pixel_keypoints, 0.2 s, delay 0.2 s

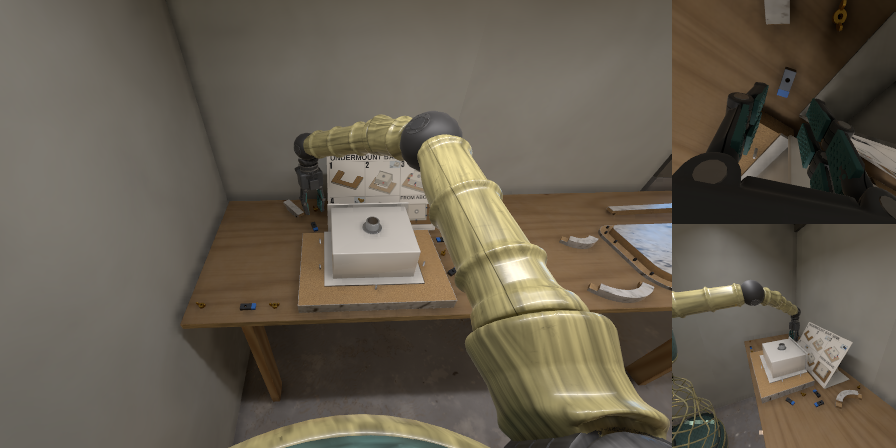R -86 -67 1074, 4 81 59, 93 -24 27, 45. Base. Head -19 41. Camera 1609, 0 -75 -66

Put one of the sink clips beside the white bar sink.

R473444535468488533484482533 B500500500
